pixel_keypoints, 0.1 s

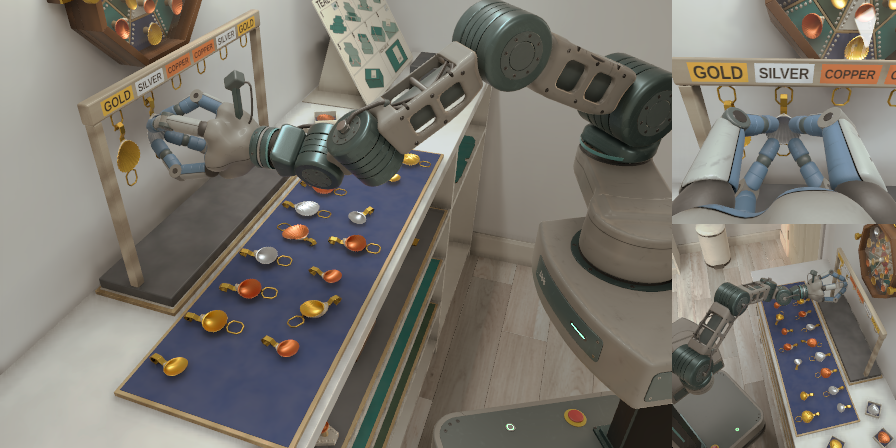R -259 -140 896, -93 -18 31, 28 19 94, 25, tips 0 -23 155, 22 0 155, 0 21 155, -22 0 155. Base. Camera 631, -2 -82 -57

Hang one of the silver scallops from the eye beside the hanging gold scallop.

R400383505323360507338373502t500501499i498500499m500499500r502500499 B500500500
